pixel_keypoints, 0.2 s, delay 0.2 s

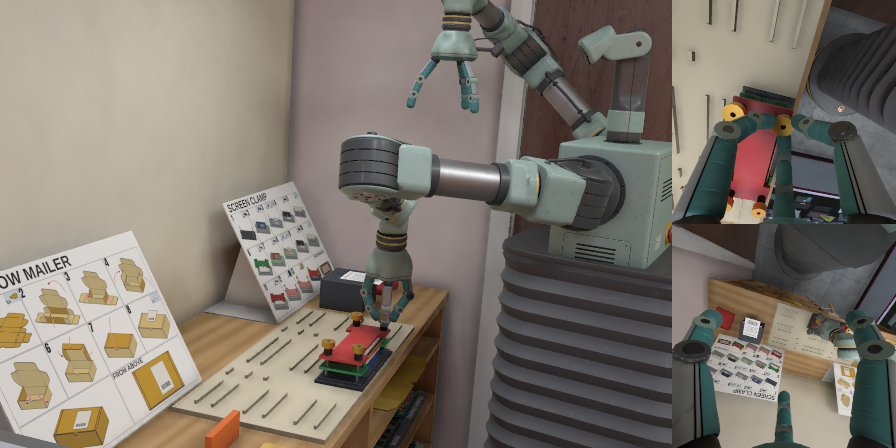R 240 -253 1619, -5 98 20, -53 14 -83, 142, tips 0 -82 147, 71 41 147, -71 41 147. L 98 185 1535, -5 95 32, 91 -9 41, 18, tips 0 17 146, 17 -9 146, -13 -7 146. Base. Camera 577, 6 -98 -20

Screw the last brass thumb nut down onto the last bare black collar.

R617233500627319500596320500 L543551505551637491540635509t501488495i485510492m509505496 B500500500
